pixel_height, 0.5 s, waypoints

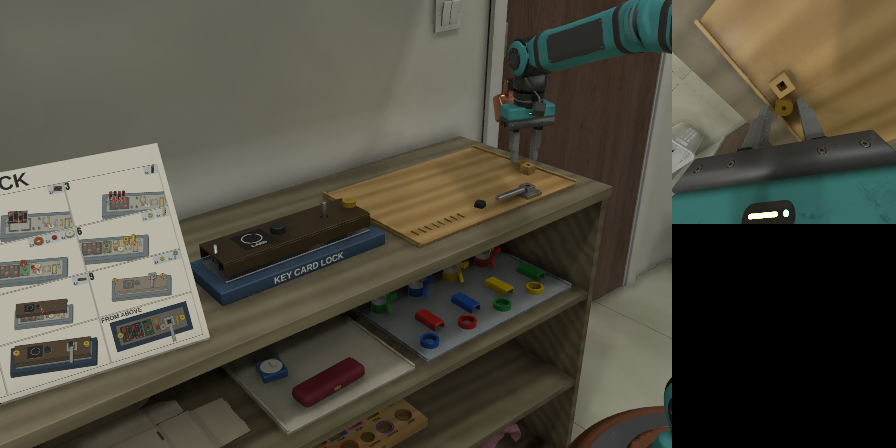R 408 554 1473, 0 100 -1, -97 0 -23, 37. Base. Camera 592, -2 43 90, 100 4 0

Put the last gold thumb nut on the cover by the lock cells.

R522159027500500500476 B500500500
